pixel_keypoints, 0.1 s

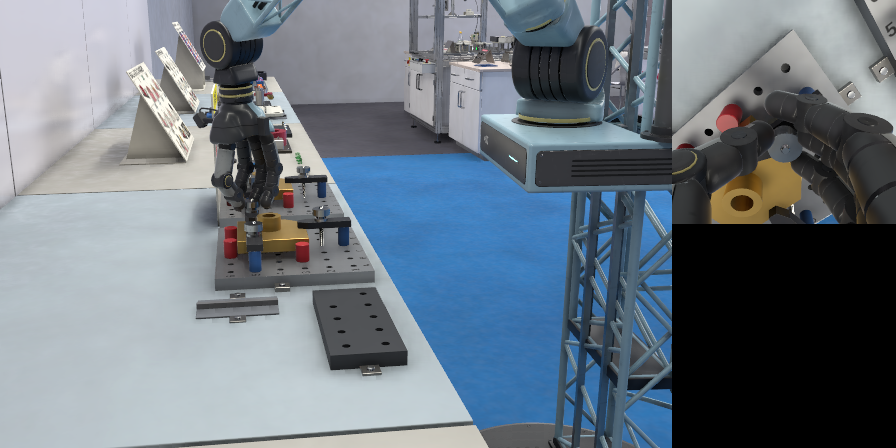R -166 -51 1435, 5 94 33, 57 -30 77, 18, tips 0 -20 174, 30 -6 172, 0 21 178, -30 18 180. Base. Camera 427, -1 -96 -27

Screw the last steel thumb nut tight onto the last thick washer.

R406362499408460503416455495t500500499i500502500m500497499r500500500
